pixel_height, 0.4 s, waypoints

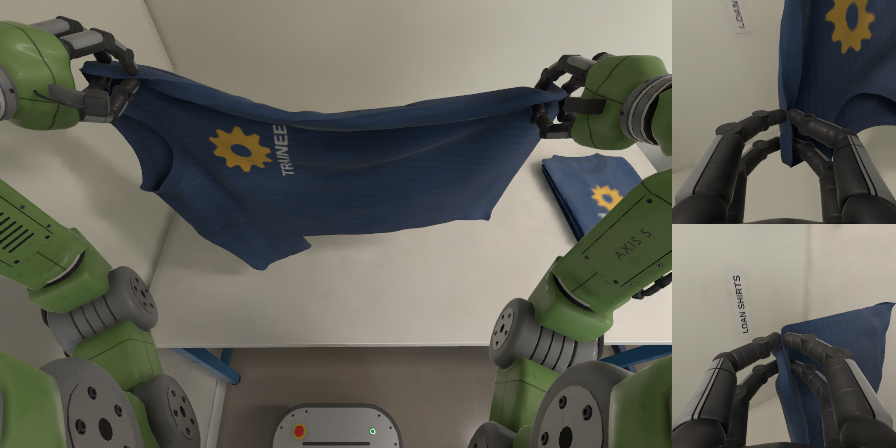R 298 267 393, 0 50 87, 0 87 -50, 0, tips 19 -9 146, 18 6 144, -18 10 146, -18 -10 146. L -275 226 389, 17 43 89, -25 89 -38, 0, tips 18 10 144, 18 -4 142, -18 -8 143, -18 9 144. Base. Head 0 56. Camera 787, 0 83 56, 100 0 0

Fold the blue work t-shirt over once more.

R554096520500500500500t500523486i500471480m500466479r500534478 L115069561500500500500t500480489i500525485m500528483r500470482 B500500500 E499500
